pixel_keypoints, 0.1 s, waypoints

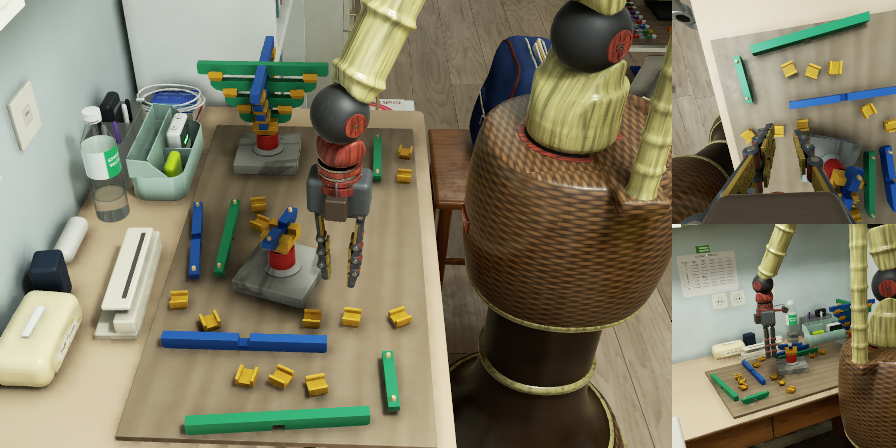R 5 69 1203, 0 79 61, -99 -9 11, 29. Camera 955, 0 -79 -61

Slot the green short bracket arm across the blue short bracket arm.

R538543468551633472519632468
